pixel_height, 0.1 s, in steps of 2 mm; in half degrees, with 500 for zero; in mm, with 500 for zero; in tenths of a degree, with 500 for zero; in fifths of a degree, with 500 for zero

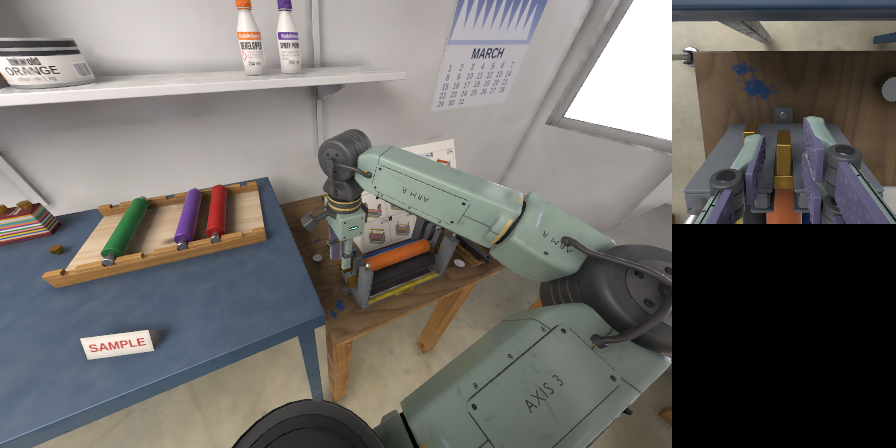R 15 392 355, 0 100 0, -39 0 92, 26. Base. Head -15 39. Camera 1356, 0 64 77, 100 0 0

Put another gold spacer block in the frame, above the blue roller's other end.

R341243503500500500500 B500500500
